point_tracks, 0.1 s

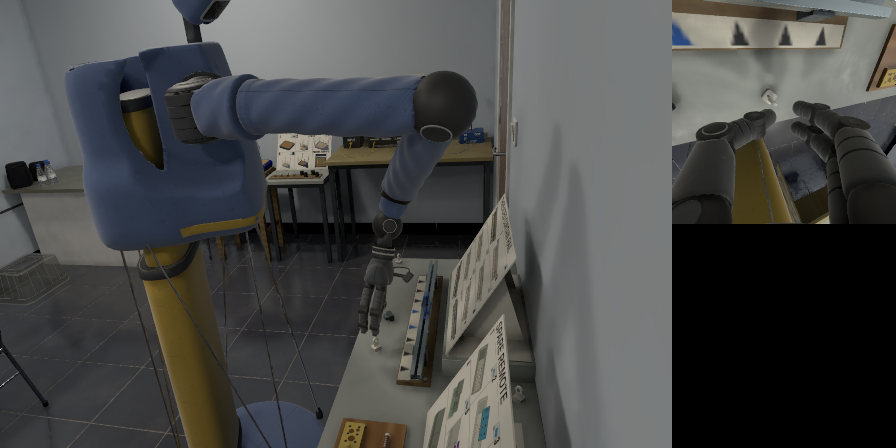R 95 263 1281, -14 99 5, -32 0 -95, 20, tips 0 -22 177, 15 20 178, -15 20 178. Base. Camera 798, -10 -92 -37
0: (378.2, 278.8, 1.275)
1: (373.3, 322.5, 1.300)
2: (369.4, 325.5, 1.263)
3: (0.000, -0.022, 0.177)
4: (0.015, 0.020, 0.178)
5: (-0.015, 0.020, 0.178)
base: (0.000, 0.000, 0.000)

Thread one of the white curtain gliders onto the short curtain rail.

0: (378.5, 282.0, 1.282)
1: (373.2, 325.4, 1.308)
2: (369.5, 328.5, 1.270)
4: (0.015, 0.021, 0.178)
